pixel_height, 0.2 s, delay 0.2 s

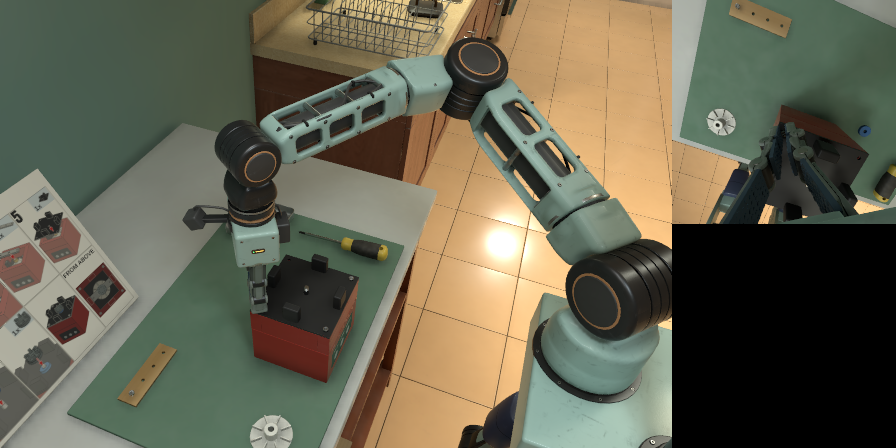R -93 690 583, 0 100 0, -25 0 97, 7. Base. Camera 855, 3 67 74, 100 -5 0

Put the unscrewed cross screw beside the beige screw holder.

R257296167500498500493
